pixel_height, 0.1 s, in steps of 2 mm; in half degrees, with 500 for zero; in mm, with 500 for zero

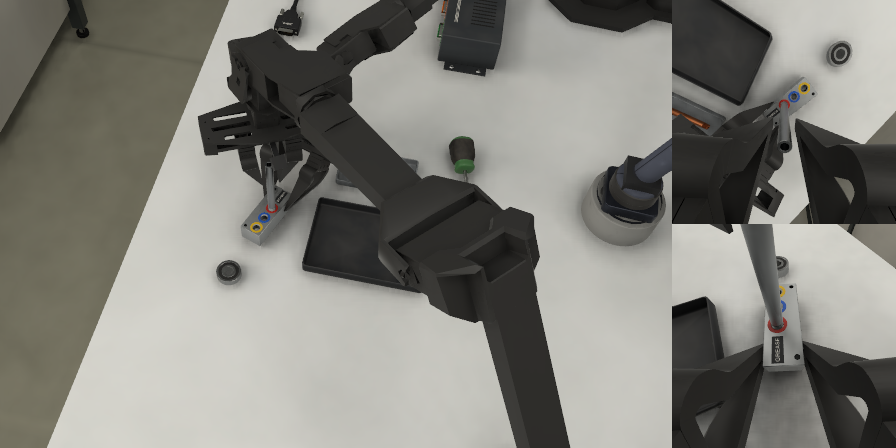R -47 862 589, -35 71 -60, -86 1 52, 29. L -57 775 567, 0 100 0, -97 0 -25, 20. Camera 1777, 3 84 54, 100 -3 0

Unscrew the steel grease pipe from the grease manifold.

R279197458500500500495 L269172501500549500499
